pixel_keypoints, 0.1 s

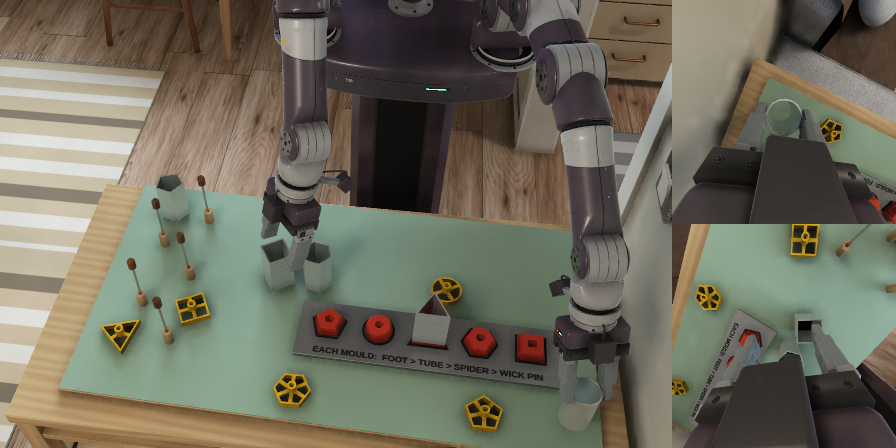R -91 39 1297, -21 74 64, -55 -63 55, 76. L 375 250 1148, 5 91 42, -99 9 -8, 48. Base. Camera 2018, 0 -65 -76

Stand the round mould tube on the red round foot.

R429425516437531518408480516 L733603489709711489746703490 B500500500
